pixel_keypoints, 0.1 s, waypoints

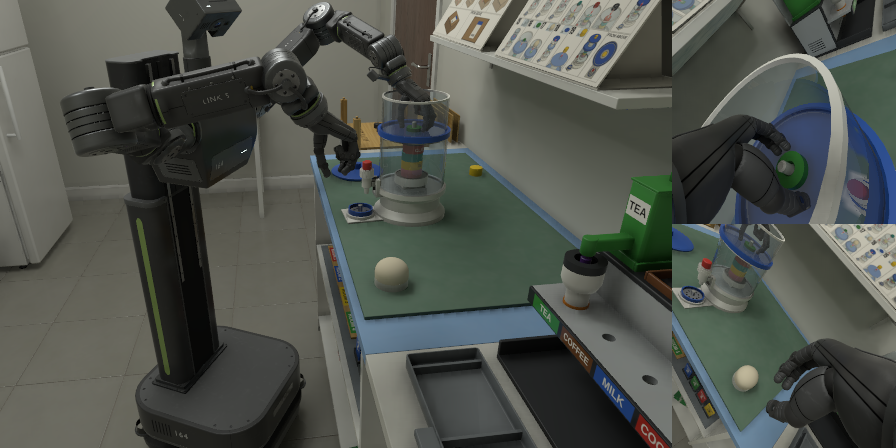R -2 -98 924, 1 90 43, 88 -21 42, 19, tips 13 24 104, 20 55 105, 6 56 105, -8 34 55, -18 33 50. L 203 -255 1333, 1 90 44, -84 -22 49, 52, tips 13 -6 104, 20 -69 105, 5 -72 105, -9 -34 55, -18 -32 48. Base. Camera 603, -1 -90 -43

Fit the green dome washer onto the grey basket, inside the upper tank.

R497318500487421498509415501t500500500m500500500r500500499l500500499 L580275496566344495588348498t500497500i500500500m500499500r500500500l501499502 B500500500
